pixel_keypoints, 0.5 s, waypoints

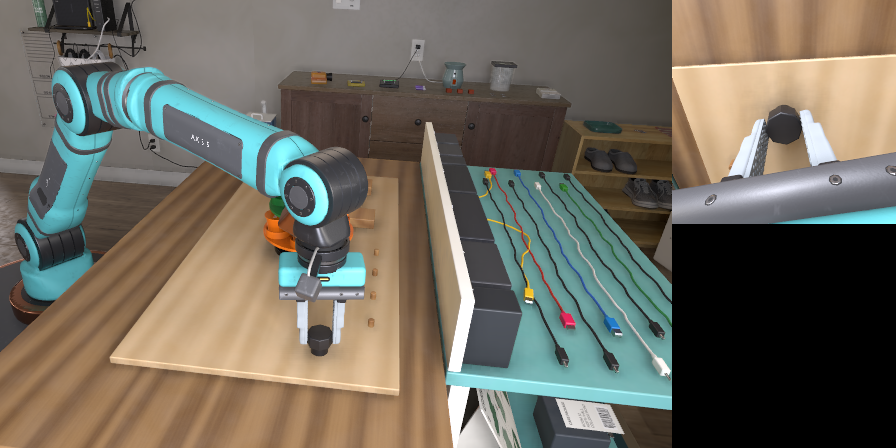R -23 154 687, -4 89 45, -100 -1 -7, 35. Camera 492, 4 -89 -45

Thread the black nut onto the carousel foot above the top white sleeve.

R485468512499582512466583507
